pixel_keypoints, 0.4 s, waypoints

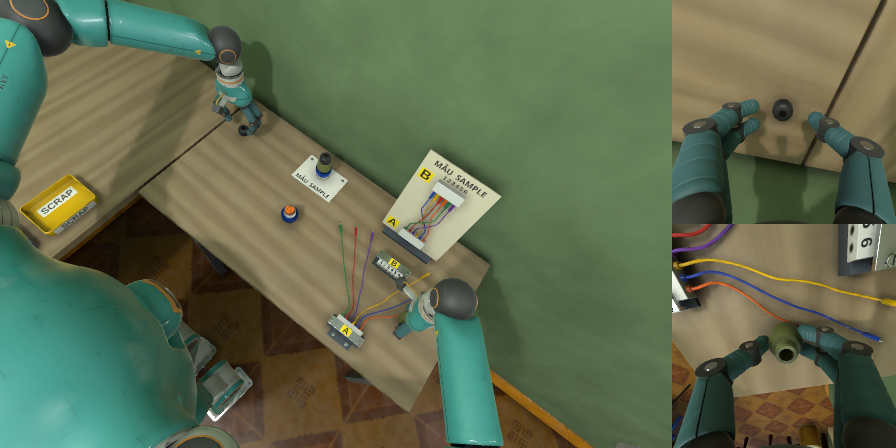R 164 217 766, -13 39 91, 70 -61 36, 29, tips 0 -23 145, 12 23 146, -12 24 146. L -261 -276 906, -12 40 91, -90 -43 7, 54, tips 0 36 146, 12 -35 147, -12 -35 147. Camera 794, 12 -40 -91

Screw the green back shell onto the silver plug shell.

R588598418563625433571605428t500517493i500486496m500485495 L397296500391338500417356500t500500500i500500500m500500500
